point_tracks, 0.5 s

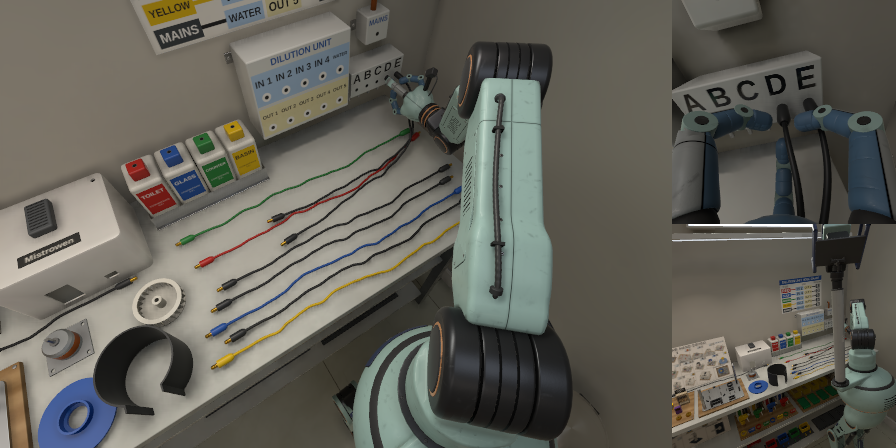R 166 -399 925, -49 -72 50, 66 6 75, 26, tips 0 -22 133, 18 10 132, -18 10 132. Base. Head -32 58. Camera 695, 0 -53 -85
0: (419.3, 105.7, 0.866)
1: (388.9, 80.0, 0.908)
2: (397.4, 86.1, 0.942)
3: (0.000, -0.022, 0.133)
4: (0.018, 0.010, 0.132)
5: (-0.018, 0.010, 0.132)
base: (0.000, 0.000, 0.000)
head: (-0.557, 1.011)

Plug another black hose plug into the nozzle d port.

0: (419.3, 109.9, 0.826)
1: (387.3, 83.5, 0.871)
2: (397.2, 90.0, 0.906)
4: (0.018, 0.011, 0.133)
5: (-0.021, 0.012, 0.133)
base: (0.000, 0.000, -0.001)
